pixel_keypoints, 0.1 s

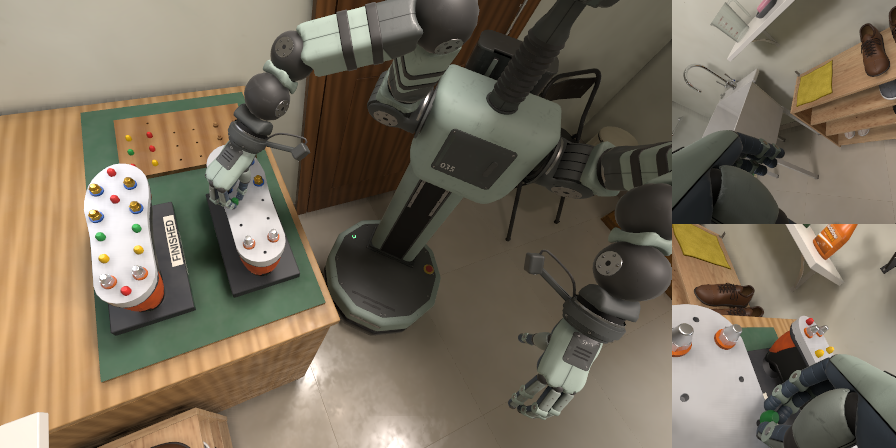R -190 -46 631, -15 51 85, -67 58 -47, 8, tips 12 27 104, 20 48 105, 5 47 105, -8 35 49. L 272 214 496, -15 51 84, 38 -76 53, 81, tips 13 10 103, 18 -89 104, 3 -89 105, -11 -90 102. Base. Camera 737, 15 -52 -84

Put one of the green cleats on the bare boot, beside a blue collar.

R390398502402458499393467505t500506498i500498499m500497499r500500500 L746693500686668500681769500 B500500500
